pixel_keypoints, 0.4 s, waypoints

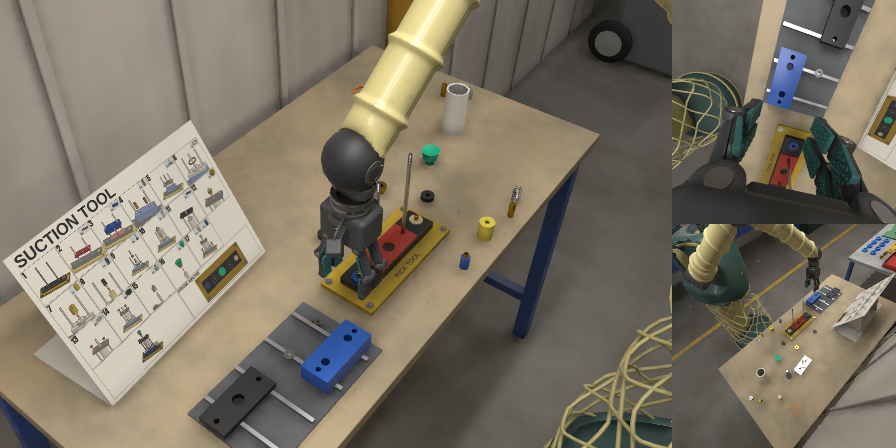R 22 77 1168, 0 72 70, -79 -42 43, 64. Base. Camera 1058, 1 -72 -69

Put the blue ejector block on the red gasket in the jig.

R505575534524667531484629530 B500500500
